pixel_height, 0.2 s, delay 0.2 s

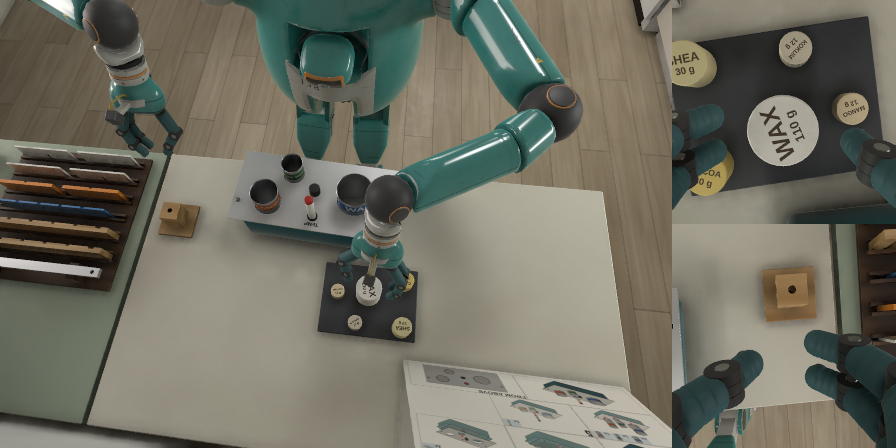R -369 653 437, -10 95 -29, -99 -5 16, 24, tips 0 -21 146, 12 20 147, -12 20 147. L 36 774 199, -9 95 -29, -95 0 32, 69, tips 0 43 145, 12 -43 146, -12 -43 146. Base. Camera 870, -4 92 38, 100 4 0

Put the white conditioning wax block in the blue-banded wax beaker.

R155146217500500500501t500499500i500500500m500500500 L368287059500500500486t500493500i500507500m500507500
